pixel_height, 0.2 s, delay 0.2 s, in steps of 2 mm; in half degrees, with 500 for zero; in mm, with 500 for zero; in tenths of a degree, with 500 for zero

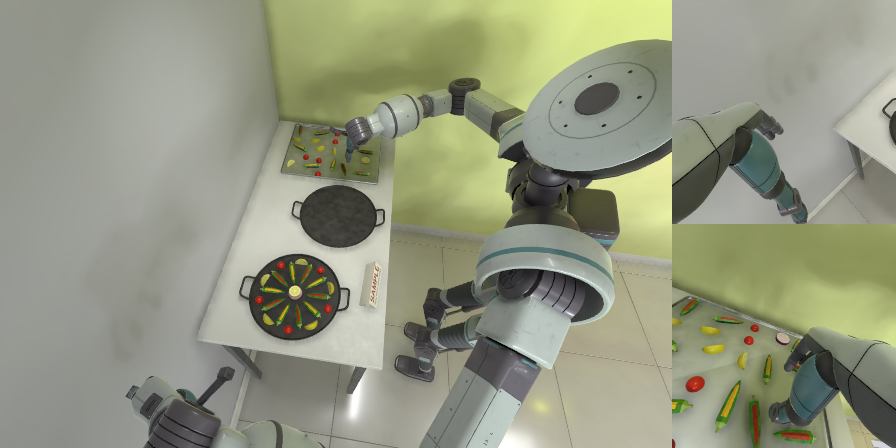R 101 989 1071, -11 99 5, 35 0 94, 40, tips 21 16 153, 21 99 155, 9 54 93. L -301 775 70, 0 100 0, 93 0 -37, 119, tips 21 13 152, 30 -130 154, 6 -130 154. Base. Camera 1925, 3 82 57, 100 -3 0

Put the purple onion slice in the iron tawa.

R352144468501536500499t501500500i500500500m500500500 L179403575 B500500500
